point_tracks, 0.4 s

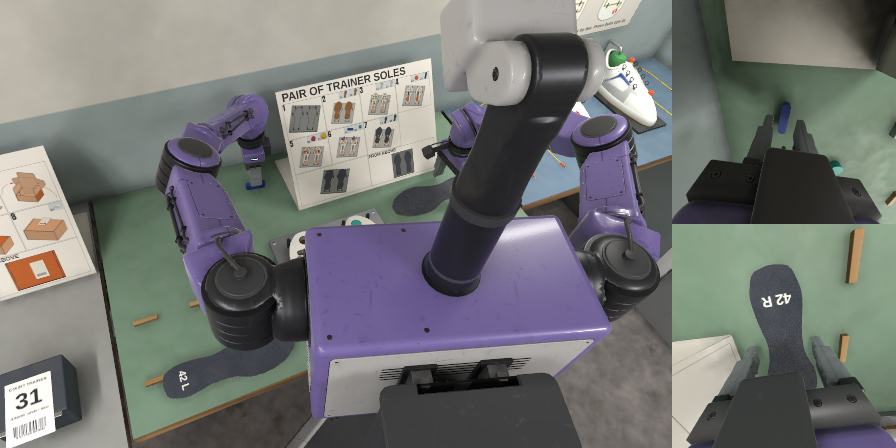R 300 -111 1284, -6 60 80, 45 73 -52, 76. L -212 -125 1249, -6 61 79, 28 77 -57, 31. Base. Camera 968, 5 -61 -79
0: (458.5, 148.9, 1.189)
1: (436.8, 169.5, 1.309)
2: (457.2, 193.8, 1.259)
10: (249.8, 140.6, 1.154)
11: (255.4, 181.9, 1.234)
12: (251.9, 168.0, 1.263)
base: (0.000, 0.000, 0.000)

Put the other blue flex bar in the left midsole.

10: (249.8, 144.6, 1.162)
11: (255.9, 185.4, 1.243)
12: (252.2, 171.6, 1.272)
base: (0.000, 0.000, -0.001)
